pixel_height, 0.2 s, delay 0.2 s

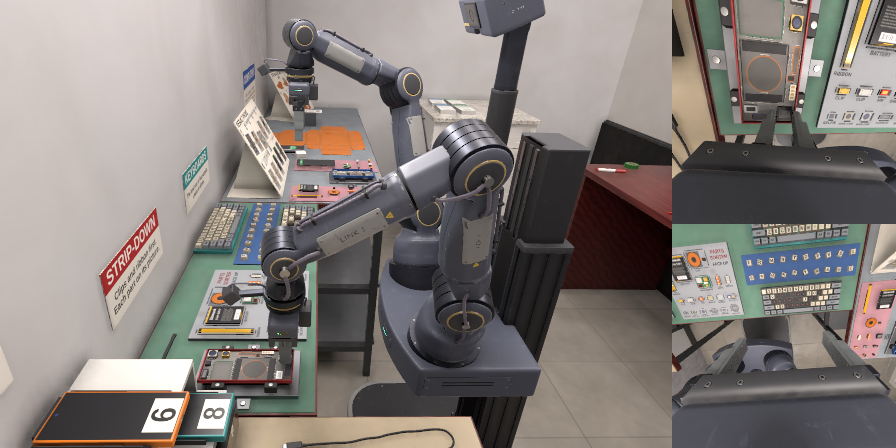R -83 280 1110, 0 100 0, -4 0 100, 110. L -72 563 619, -1 99 14, -3 -14 99, 23. Base. Camera 604, 2 44 90, 100 -3 0

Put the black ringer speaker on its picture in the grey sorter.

R299129325500500500500 L285349038499500500500 B500500500
